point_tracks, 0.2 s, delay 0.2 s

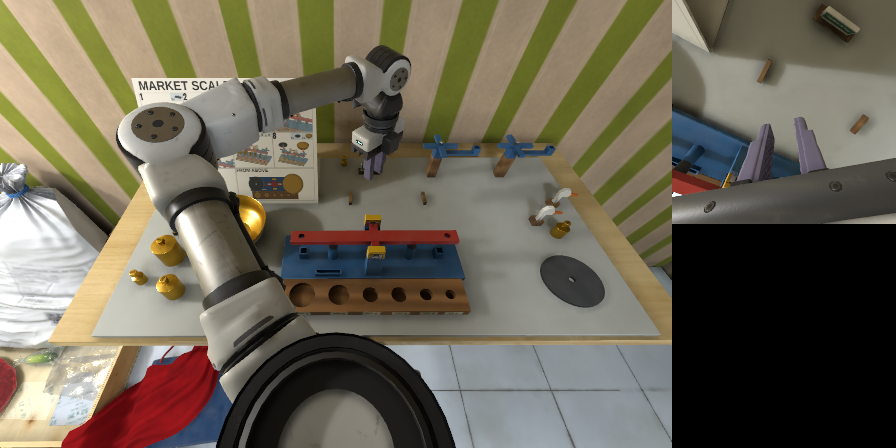R 88 -124 664, 1 61 79, 74 -54 41, 24. Base. Head 0 52. Camera 586, 0 -61 -79
0: (378.4, 124.1, 0.569)
1: (366.2, 174.1, 0.655)
2: (378.9, 165.5, 0.673)
base: (0.000, 0.000, 0.000)
head: (-0.002, 0.909)

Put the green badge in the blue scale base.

0: (376.7, 109.5, 0.651)
1: (370.7, 157.1, 0.734)
2: (372.0, 146.5, 0.760)
head: (-0.003, 0.909)
